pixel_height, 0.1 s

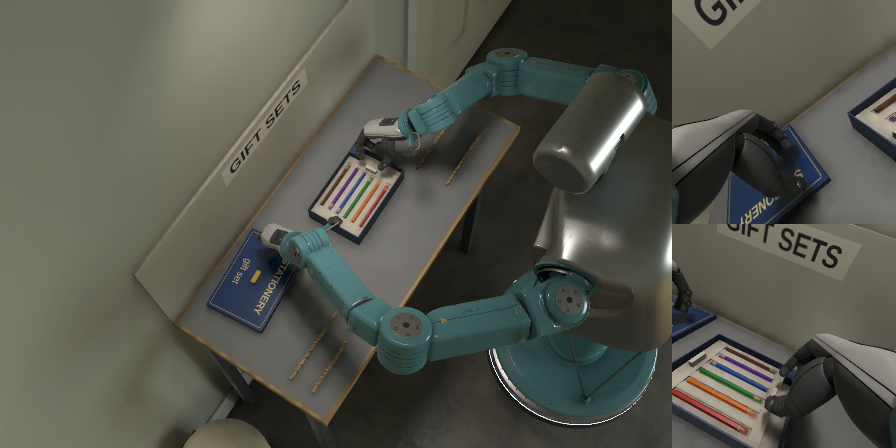R -33 1717 923, -23 92 -30, -83 -2 56, 21, tips 15 21 124, 16 72 126, 7 43 74. L -228 1735 717, 4 100 7, 86 0 -51, 44, tips 15 -14 125, 24 -74 126, 7 -72 125. Base. Camera 1799, -6 91 41, 100 7 0

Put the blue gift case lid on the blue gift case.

R371159082500500500501t500500500i500500500m500500500 L267261058496497502488t500490500i500505500m500504500 B500500500
